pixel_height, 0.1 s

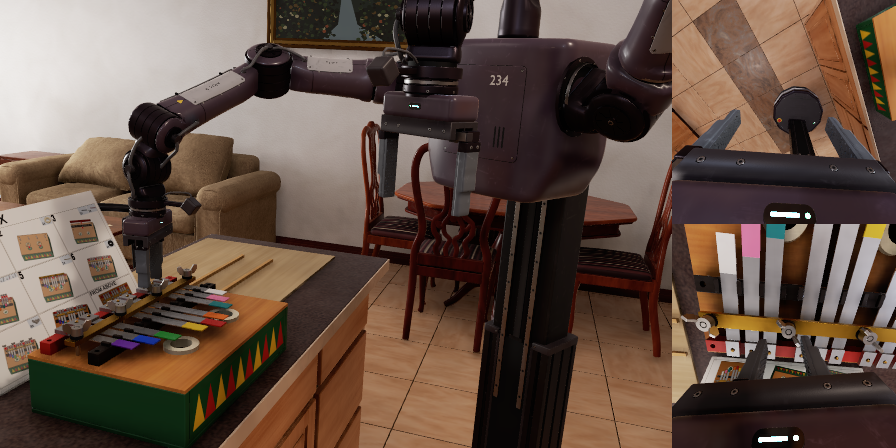R -330 387 1100, 0 100 0, -14 0 -99, 42. L 111 138 731, 0 100 0, -63 0 78, 110. Base. Camera 548, 1 24 97, 100 -5 0

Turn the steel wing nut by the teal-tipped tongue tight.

R149275161500500500499 L421195410 B500500500
